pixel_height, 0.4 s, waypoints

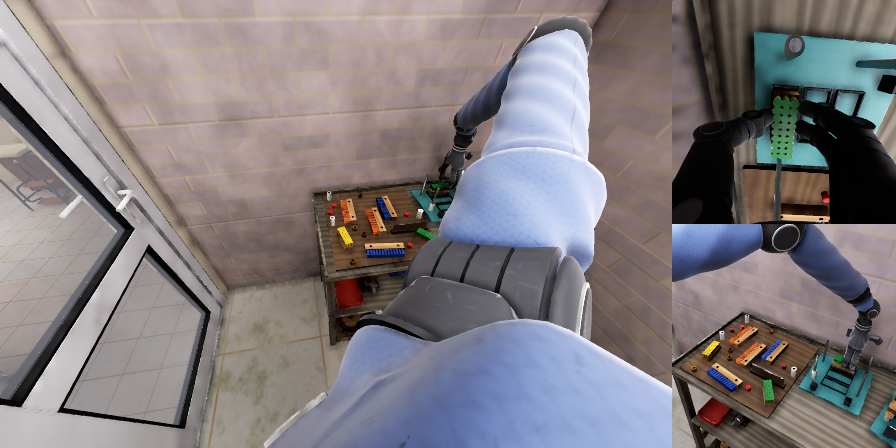R 550 659 948, 0 100 0, 19 0 -98, 27, tips 0 -24 176, 15 26 178, -15 25 178. Base. Head -46 44. Camera 735, 0 71 71, 100 0 0

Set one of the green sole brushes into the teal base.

R443185062500499500485t500510497i500492497m500490497
